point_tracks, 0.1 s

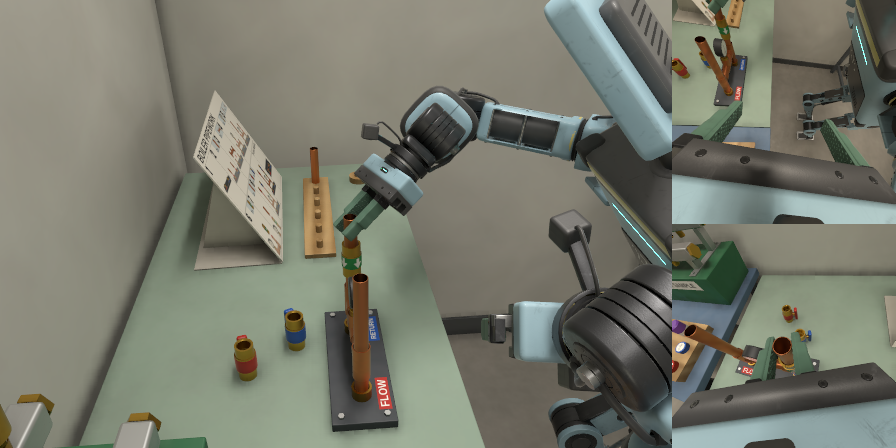R 17 6 884, -68 73 2, -45 -43 78, 21. L 215 109 556, 10 18 98, 99 3 -10, 110. Base. Camera 698, -3 -85 -52
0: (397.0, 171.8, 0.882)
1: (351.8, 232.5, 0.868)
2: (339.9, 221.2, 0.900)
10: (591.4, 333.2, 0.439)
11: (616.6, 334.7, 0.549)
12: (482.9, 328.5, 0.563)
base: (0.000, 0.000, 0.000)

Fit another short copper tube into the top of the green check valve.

0: (397.2, 175.1, 0.885)
1: (349.0, 232.7, 0.879)
2: (343.2, 227.2, 0.895)
